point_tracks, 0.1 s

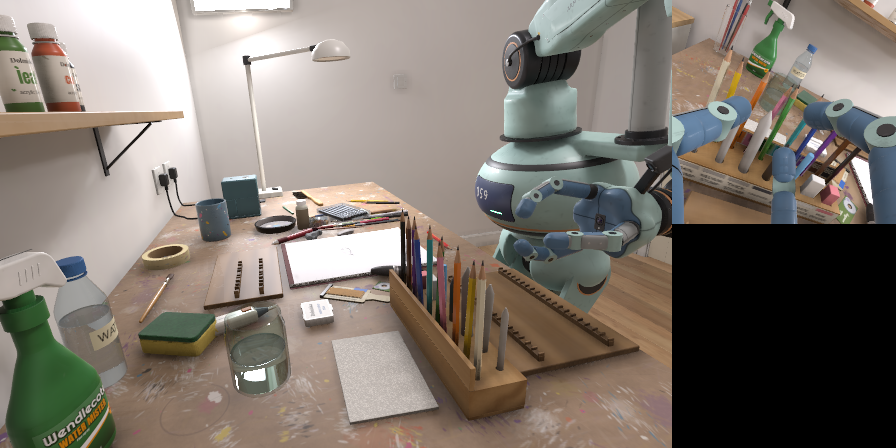R 235 9 444, -98 14 -16, -19 -26 95, 39, tips 0 -34 147, 21 12 146, -22 12 146. Base. Camera 328, -7 -95 -30
0: (620.1, 216.5, 0.463)
1: (552.4, 237.8, 0.416)
2: (517.3, 223.7, 0.472)
3: (0.000, -0.034, 0.147)
4: (0.021, 0.012, 0.146)
5: (-0.022, 0.012, 0.146)
base: (0.000, 0.000, 0.000)

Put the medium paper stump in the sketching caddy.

done
